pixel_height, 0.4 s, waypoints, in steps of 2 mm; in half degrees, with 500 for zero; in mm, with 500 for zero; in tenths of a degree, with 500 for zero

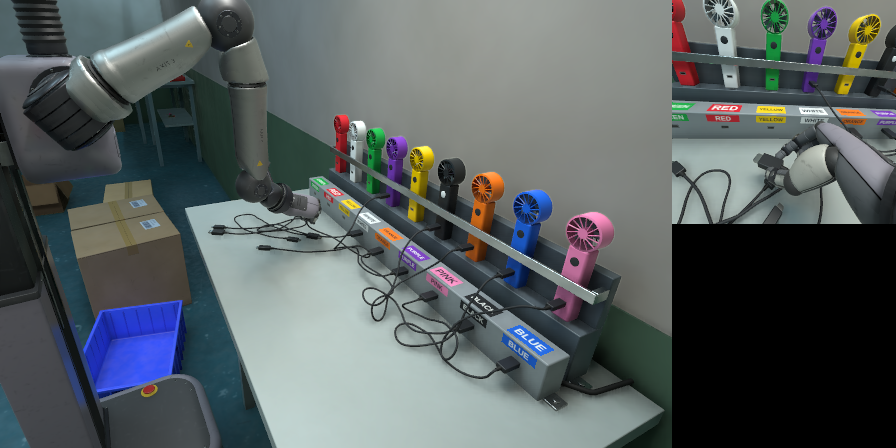R -63 407 897, 1 74 67, 100 1 -2, 6, tips 13 26 104, 13 51 105, 6 38 52, -8 36 47. Base. Camera 1269, 0 43 90, 100 -1 0

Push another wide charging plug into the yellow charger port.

R318215427504563498494t502514495i502486495m500500500r500500500 B500500500
